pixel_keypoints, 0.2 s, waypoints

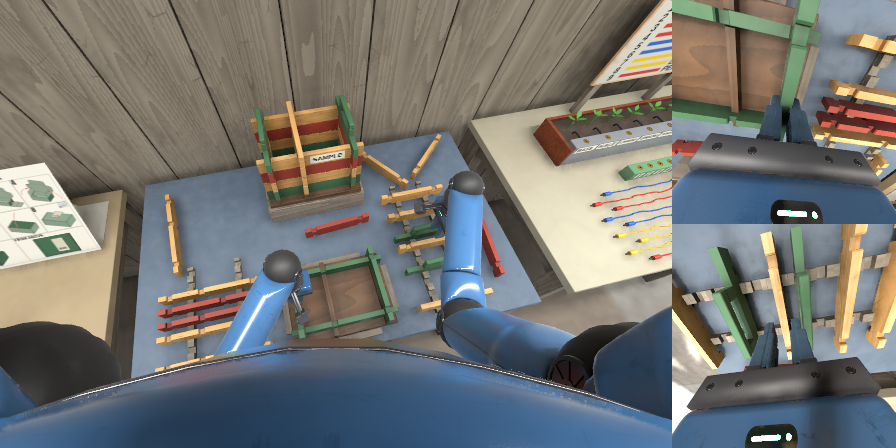R 305 19 911, 0 47 88, -23 -86 46, 22. L -108 195 818, 0 47 88, -97 20 -11, 14. Base. Head 0 62. Camera 927, 0 -47 -88

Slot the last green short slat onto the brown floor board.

R613479507602518506597500506 L453587507456609507463606506 B500500500 E499500
